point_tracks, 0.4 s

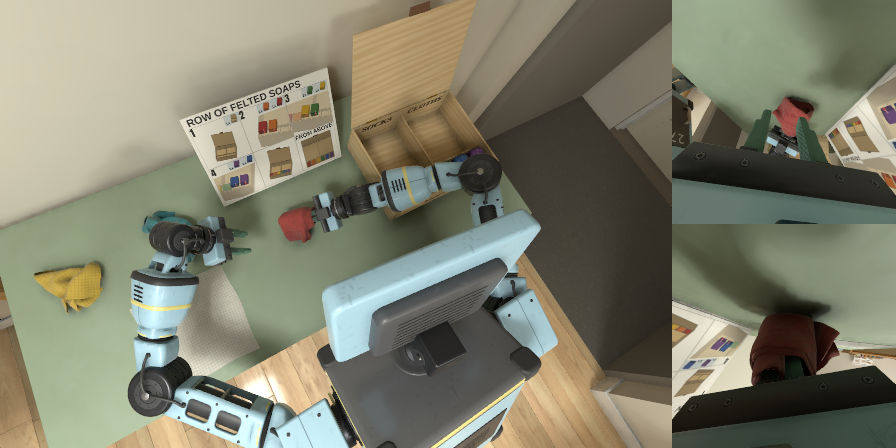R -110 -10 1044, -90 27 36, 31 95 8, 4. L -245 50 916, 50 9 86, -27 -93 26, 36. Base. Camera 1868, 10 -30 -95
0: (334.1, 208.5, 1.001)
1: (297.5, 215.8, 1.043)
2: (300.0, 223.4, 1.045)
10: (205.7, 239.4, 0.813)
11: (240.8, 232.0, 0.924)
12: (245.1, 251.6, 0.909)
base: (0.000, 0.000, 0.000)

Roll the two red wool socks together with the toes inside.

0: (334.5, 212.9, 1.003)
1: (298.2, 221.4, 1.045)
2: (301.2, 229.1, 1.047)
10: (205.8, 239.3, 0.813)
11: (240.8, 231.9, 0.924)
12: (245.0, 251.6, 0.909)
